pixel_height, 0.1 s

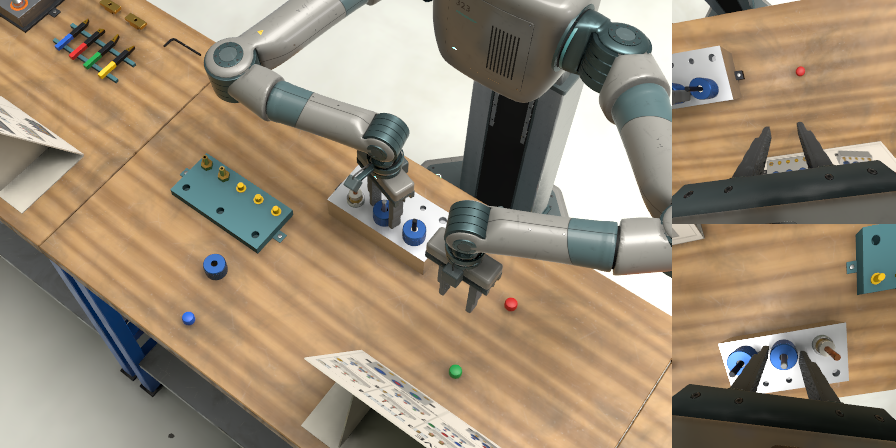R 32 1612 965, 0 100 0, -56 0 83, 56. L 161 1540 733, 1 100 0, 78 0 -62, 48. Base. Camera 1701, -4 86 50, 100 4 0

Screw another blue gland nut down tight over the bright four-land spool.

R384210090500428500506 L457295162 B500500500
